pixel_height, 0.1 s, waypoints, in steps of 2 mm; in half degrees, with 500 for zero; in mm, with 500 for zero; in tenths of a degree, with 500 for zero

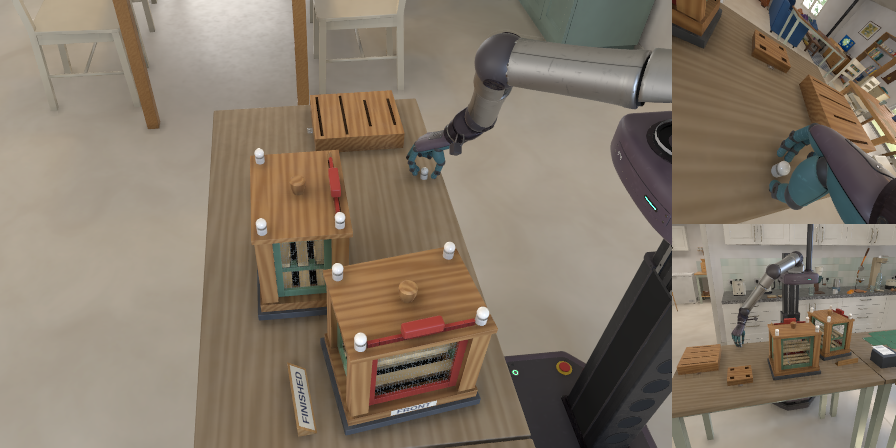R 238 1072 1234, 0 100 0, -91 0 41, 34, tips 15 22 124, 24 71 125, 6 71 125, -10 41 66, -21 39 59. Base. Camera 1915, 0 72 70, 100 0 0

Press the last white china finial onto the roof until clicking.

R424171421500499500481t500509500i500490500m500490500r500500500l500500499 B500499500
